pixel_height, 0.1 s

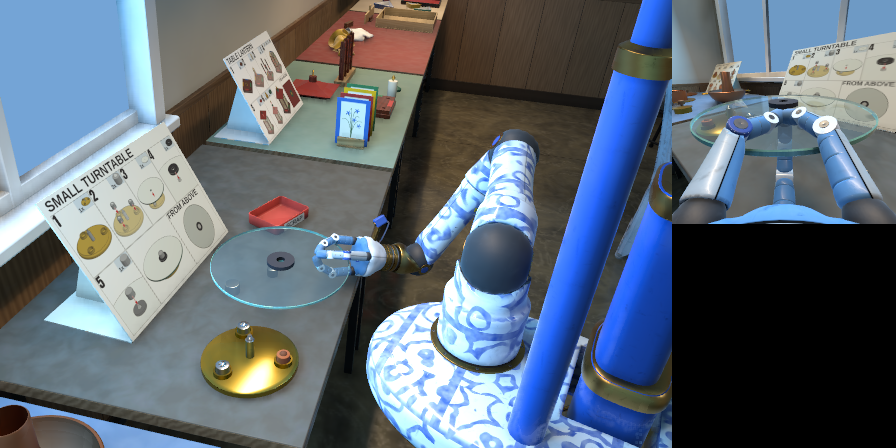R 10 679 1030, -89 -25 -38, -46 50 74, 0, tips 0 -7 146, 5 0 144, -10 7 146. Base. Camera 770, 3 51 86, 100 -6 0

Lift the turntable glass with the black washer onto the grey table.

R332243092499510503546t500532473i465480461m538478466 B500500500
